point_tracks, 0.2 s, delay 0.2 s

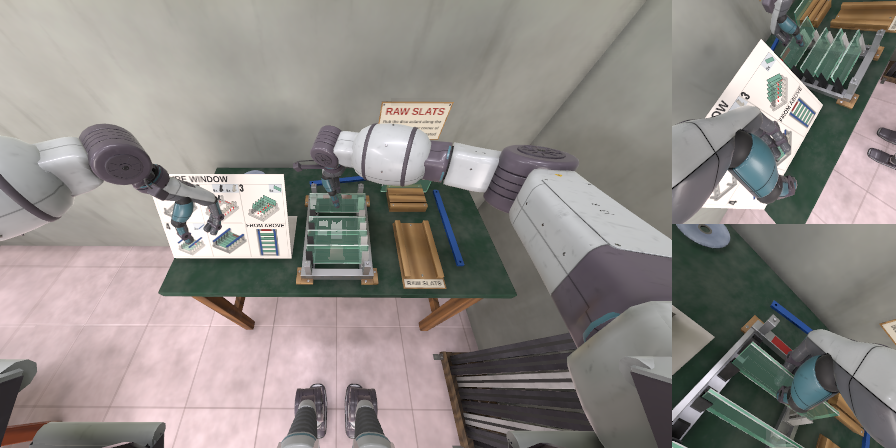R 0 -81 822, 19 84 52, 0 -53 85, 0, tips 20 49 153, 33 69 154, 9 69 154. L -365 22 602, -20 83 52, -44 40 -81, 40, tips 21 -28 153, 34 -88 154, 9 -88 154. Base. Head 0 54. Camera 728, 0 -58 -81
0: (328.5, 169.5, 0.760)
1: (335.0, 202.1, 0.813)
2: (335.1, 199.7, 0.830)
3: (0.020, 0.049, 0.153)
4: (0.033, 0.069, 0.154)
5: (0.009, 0.069, 0.154)
10: (193.4, 191.0, 0.539)
11: (188.3, 236.4, 0.578)
12: (209.1, 226.7, 0.626)
13: (0.021, -0.028, 0.153)
14: (0.034, -0.088, 0.154)
15: (0.009, -0.088, 0.154)
base: (0.000, 0.000, 0.000)
head: (0.002, 0.951)

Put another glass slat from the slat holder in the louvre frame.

0: (328.5, 174.5, 0.766)
1: (335.0, 206.3, 0.821)
2: (335.0, 203.8, 0.838)
3: (0.023, 0.068, 0.146)
4: (0.032, 0.060, 0.151)
5: (0.008, 0.060, 0.149)
10: (193.4, 191.1, 0.539)
11: (188.3, 236.5, 0.578)
12: (209.2, 226.8, 0.626)
13: (0.021, -0.027, 0.153)
